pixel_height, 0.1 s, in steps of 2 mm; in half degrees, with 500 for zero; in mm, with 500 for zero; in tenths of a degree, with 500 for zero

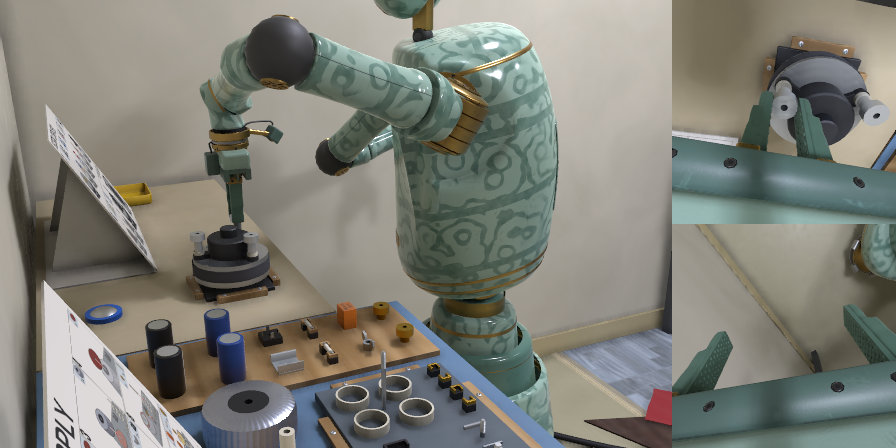R 232 576 1899, 2 100 1, 0 1 -100, 110. L -191 395 1231, 0 100 -1, 30 -1 -95, 23. Base. Camera 1328, -1 32 95, 100 3 0

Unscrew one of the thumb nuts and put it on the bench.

R427195376 L234198478500511500477 B500500500
